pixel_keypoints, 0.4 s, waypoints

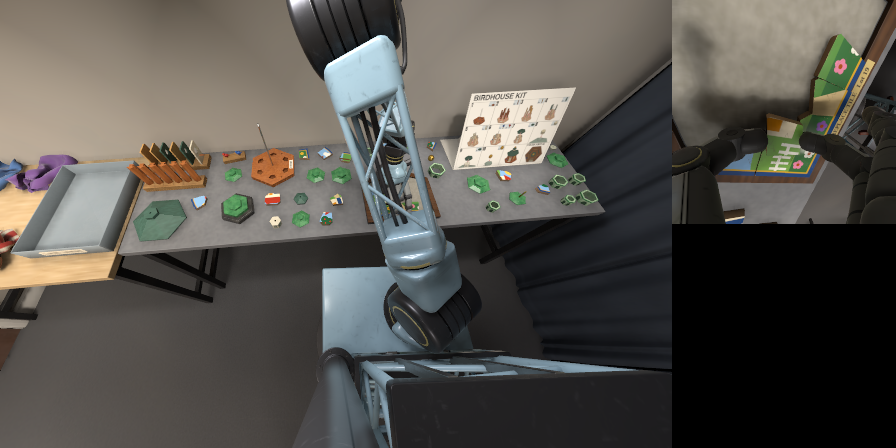R 214 -107 912, 7 65 76, 35 69 -63, 34, tips 0 -30 158, 30 99 173, 0 27 161, -30 101 174. Base. Head -2 63. Camera 802, 0 -45 -89

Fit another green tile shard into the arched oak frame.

R554426510549457504554465514t500503499i500500500m500495498r500500500 B500500500 E501500
